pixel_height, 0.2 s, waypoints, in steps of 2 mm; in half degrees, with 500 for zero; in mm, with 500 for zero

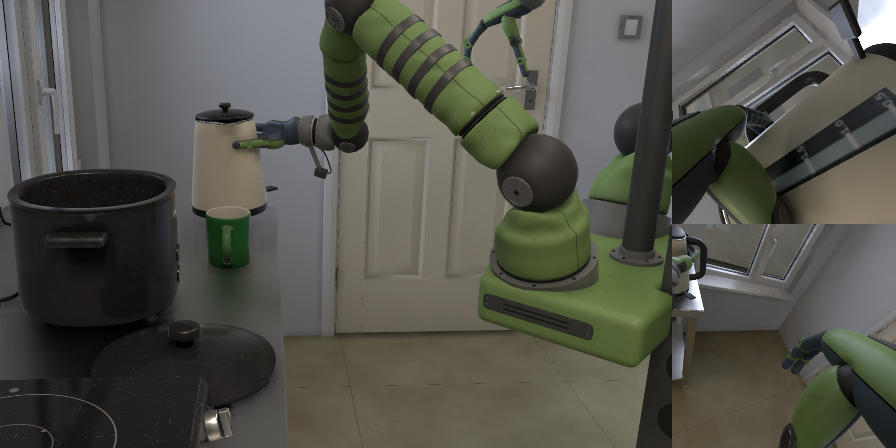R 354 189 1729, 0 100 0, -77 0 64, 118, tips 15 -28 141, 23 110 144, 6 110 144. L -214 326 1584, -90 0 -44, 44 -1 -90, 118, tips 16 24 142, 25 -114 142, 8 -112 143. Camera 1407, 1 30 95, 100 -2 0

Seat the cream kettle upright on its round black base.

R496068609500500500500 L203122558501492501489t498479505i497535503m498521501
